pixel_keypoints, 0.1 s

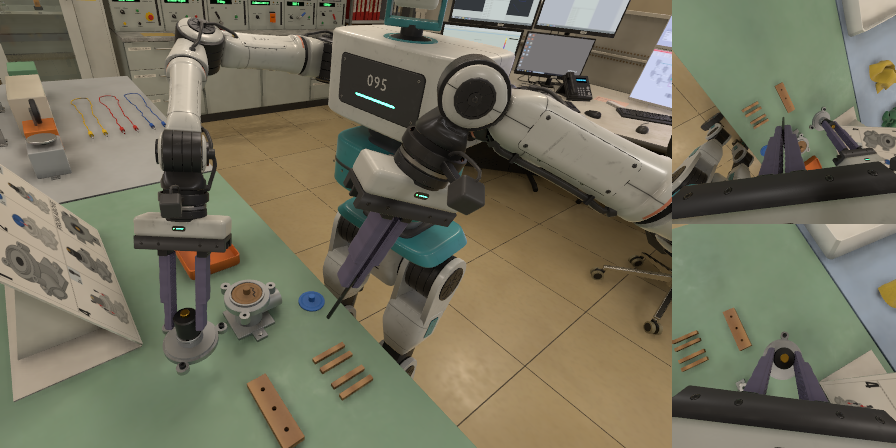R -235 151 587, -6 98 19, -100 -5 -6, 35. L 20 67 489, -42 74 53, -87 -15 -47, 4. Base. Camera 612, 8 -82 -57

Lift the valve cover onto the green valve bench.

R352564544359669538347669542 L560470500508573503521575498
